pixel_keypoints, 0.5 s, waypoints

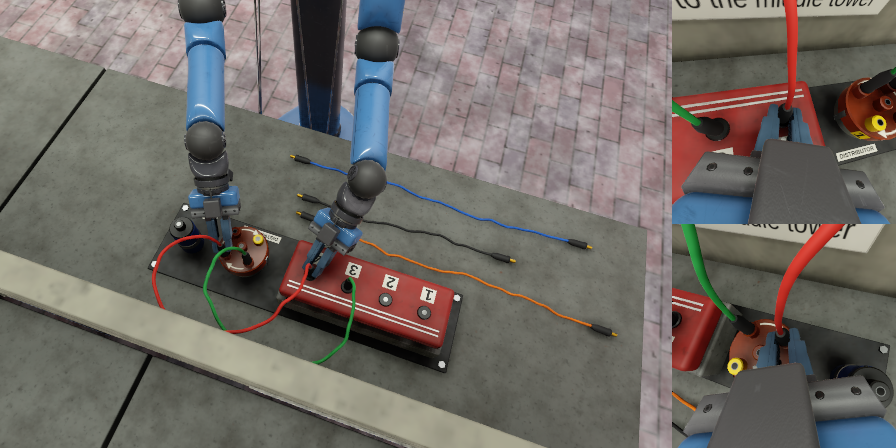R -244 45 924, 5 93 37, -99 9 -9, 15. L -48 92 916, -49 80 34, -78 -58 24, 16. Base. Camera 1007, 3 -41 -91

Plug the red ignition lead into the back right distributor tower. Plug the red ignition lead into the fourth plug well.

R377437498397516497374520496 L509483495472542496490562492 B500500500
